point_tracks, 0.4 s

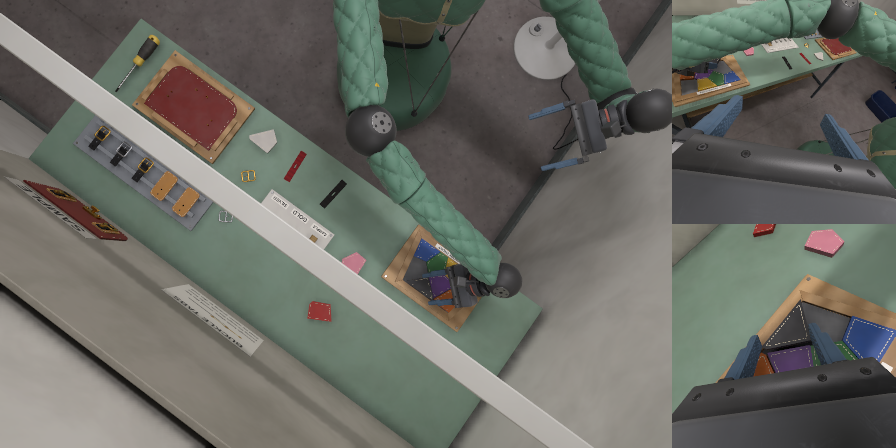R 267 183 1211, -74 20 65, -20 -98 8, 67. L 471 -189 986, -83 20 52, -24 -97 0, 110. Base. Camera 1259, 1 -8 -100
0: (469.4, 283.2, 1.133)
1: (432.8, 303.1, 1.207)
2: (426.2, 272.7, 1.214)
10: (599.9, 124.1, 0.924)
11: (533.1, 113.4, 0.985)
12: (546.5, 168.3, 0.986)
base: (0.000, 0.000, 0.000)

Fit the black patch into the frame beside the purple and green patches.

0: (469.7, 284.6, 1.141)
1: (433.0, 302.9, 1.215)
2: (427.0, 275.3, 1.221)
10: (599.8, 123.9, 0.923)
11: (533.0, 113.2, 0.985)
12: (546.5, 168.2, 0.985)
